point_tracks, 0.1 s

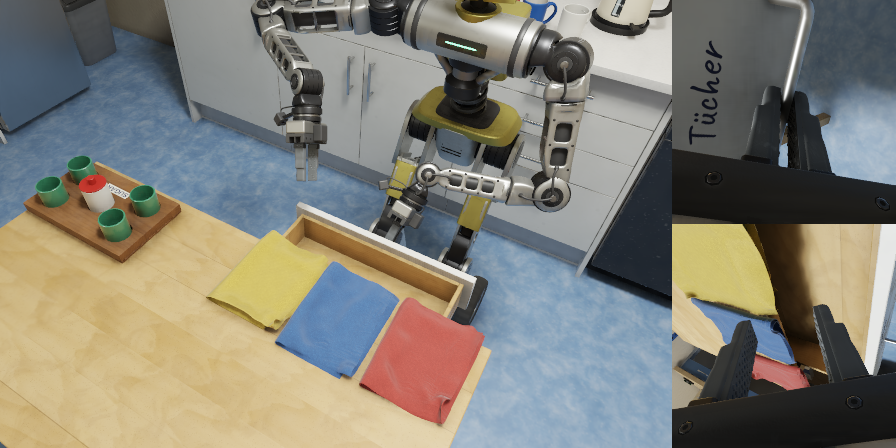R -66 -111 1185, -1 99 12, 43 -11 90, 44. L 128 57 1311, -47 86 19, 38 1 93, 8. Base. Camera 1691, 1 -69 -72
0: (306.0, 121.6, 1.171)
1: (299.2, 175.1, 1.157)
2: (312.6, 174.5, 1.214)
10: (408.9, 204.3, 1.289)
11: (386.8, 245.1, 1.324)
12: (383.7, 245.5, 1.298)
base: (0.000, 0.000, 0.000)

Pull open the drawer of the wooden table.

0: (306.1, 121.4, 1.171)
1: (299.3, 174.8, 1.156)
2: (312.7, 174.3, 1.214)
10: (409.6, 202.9, 1.289)
11: (387.6, 243.8, 1.322)
12: (385.3, 244.2, 1.304)
